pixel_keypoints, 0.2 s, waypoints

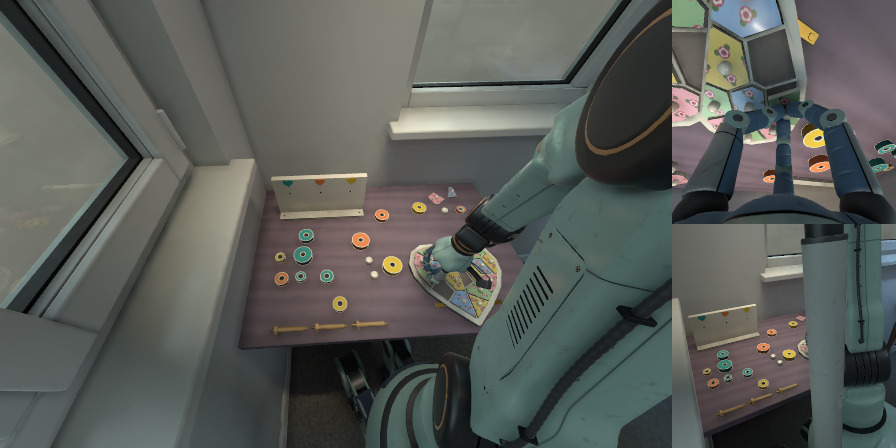R 272 136 634, -13 58 80, -99 -7 -11, 6, tips 0 -8 145, 11 5 146, -12 6 146. Base. Camera 632, 0 -61 -79

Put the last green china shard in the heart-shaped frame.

R618540502598570501591570502t500504498i491496495m509497496
